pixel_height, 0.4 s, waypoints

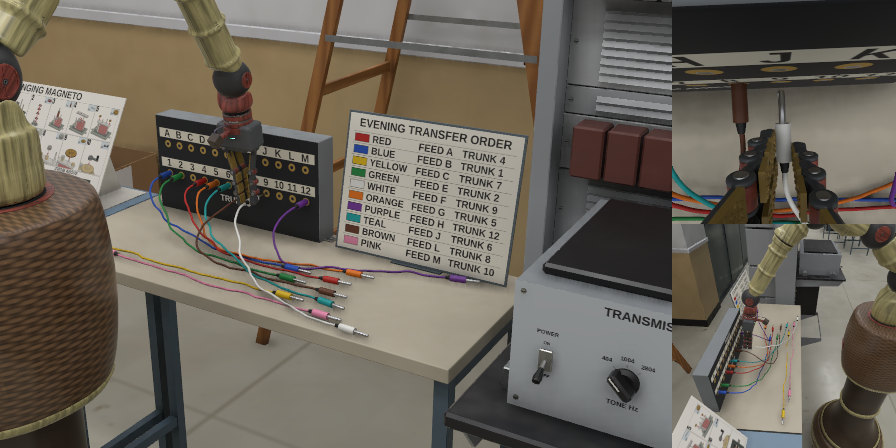R -202 693 1951, 8 99 11, 85 -1 -53, 13. Base. Camera 803, 0 36 93, 100 1 0

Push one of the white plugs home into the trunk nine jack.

R254191111500500500487 B500500500
